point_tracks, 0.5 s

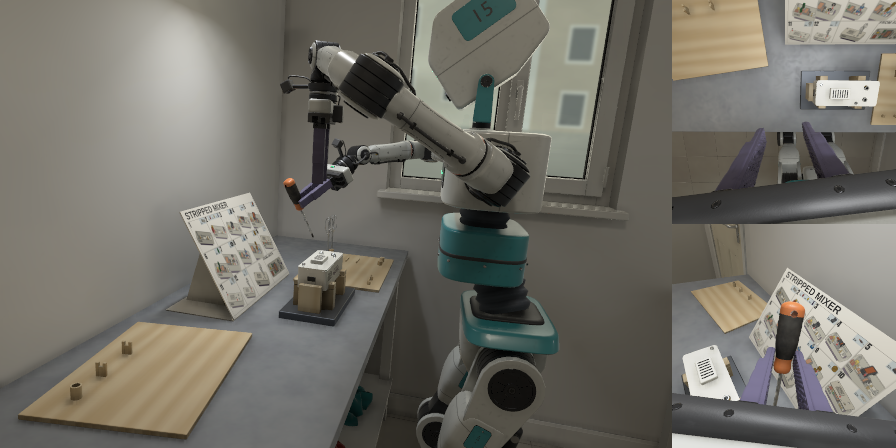R -107 -66 1394, -70 59 -40, -61 -19 77, 28. L -37 -106 1060, -6 98 19, 9 -18 98, 55. Base. Camera 486, 6 -98 -20
0: (327.4, 178.2, 1.442)
1: (303.4, 201.9, 1.376)
2: (294.5, 199.3, 1.412)
10: (321.3, 121.6, 1.037)
11: (320.6, 174.7, 1.097)
12: (316.4, 177.5, 1.023)
base: (0.000, 0.000, 0.000)

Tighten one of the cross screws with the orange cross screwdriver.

0: (328.4, 184.9, 1.343)
1: (305.3, 195.8, 1.245)
2: (299.4, 194.9, 1.256)
10: (309.0, 104.1, 1.135)
11: (313.6, 153.9, 1.192)
12: (299.2, 154.7, 1.125)
